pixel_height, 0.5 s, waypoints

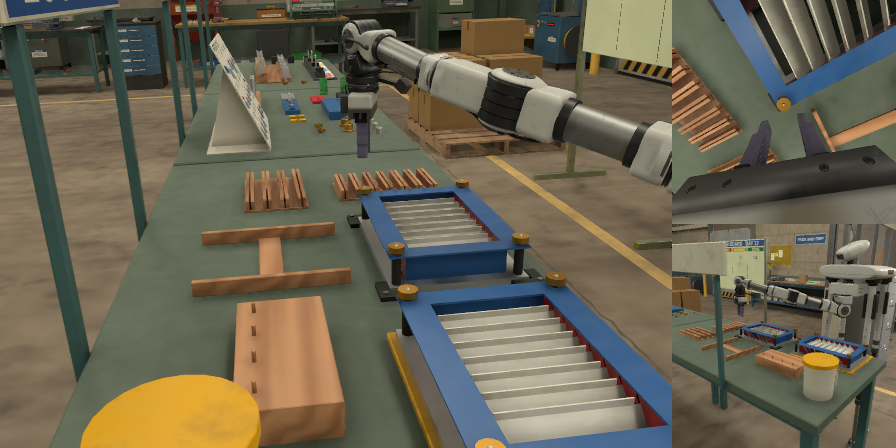R 47 322 1275, -1 100 0, -16 0 -99, 38. Base. Camera 488, -1 36 93, 100 3 0

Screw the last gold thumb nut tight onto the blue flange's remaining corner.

done
